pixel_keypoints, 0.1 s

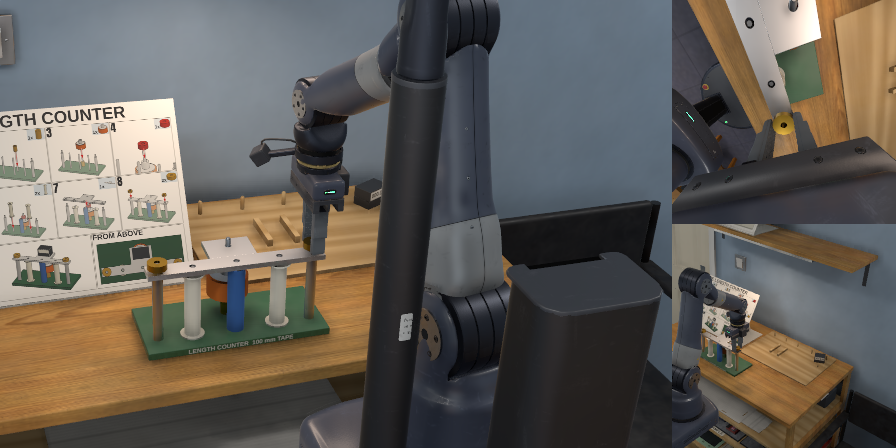R -33 24 1676, -6 89 46, -33 -45 83, 28. Base. Camera 1805, 6 -89 -46

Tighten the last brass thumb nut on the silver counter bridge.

R481413500475527507478518493 B500500500
